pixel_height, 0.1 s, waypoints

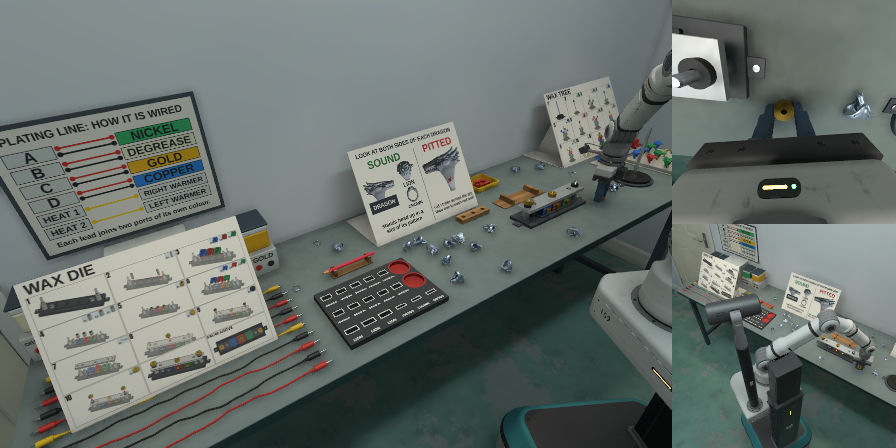R 833 654 1107, 0 100 1, 76 -1 64, 27. Base. Camera 670, -5 53 85, 100 9 0

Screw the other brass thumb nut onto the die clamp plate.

R599195018500501500491 B500500500
